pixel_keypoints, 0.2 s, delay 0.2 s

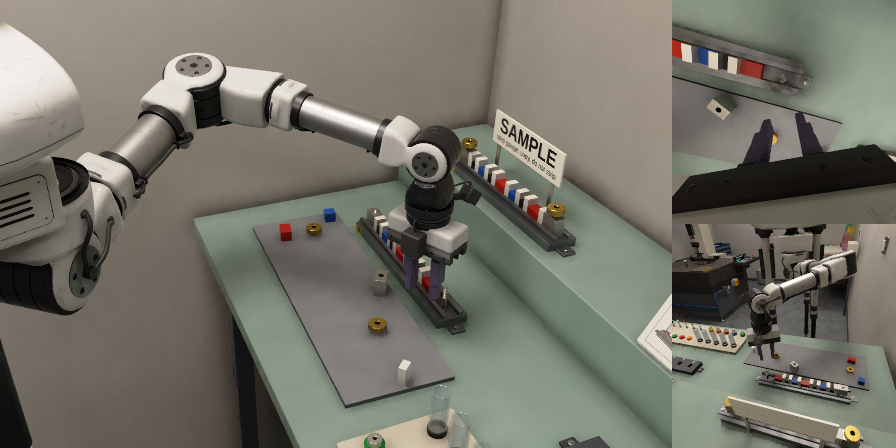R 133 95 1136, 0 85 52, 76 34 -55, 32. Base. Camera 751, 1 -85 -52

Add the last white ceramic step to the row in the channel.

R582520460574607469580639453 B500500500
